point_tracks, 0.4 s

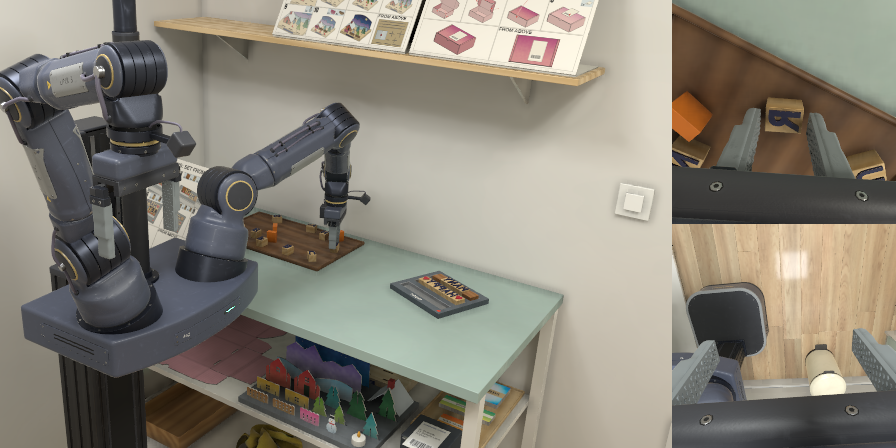R -266 14 1017, -5 93 36, -51 29 -81, 110. L -6 54 2245, -5 93 35, -20 34 -92, 38. Base. Camera 892, 5 -93 -36
0: (134.9, 147.9, 0.973)
1: (171.9, 219.8, 1.069)
2: (102.9, 248.6, 0.964)
10: (334.9, 203.3, 2.202)
11: (331.1, 244.6, 2.218)
12: (335.1, 237.6, 2.271)
base: (0.000, 0.000, 0.000)

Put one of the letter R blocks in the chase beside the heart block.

0: (134.7, 148.0, 0.973)
1: (171.7, 219.8, 1.069)
2: (102.7, 248.7, 0.964)
10: (335.0, 204.2, 2.203)
11: (331.7, 244.6, 2.226)
12: (334.6, 239.4, 2.265)
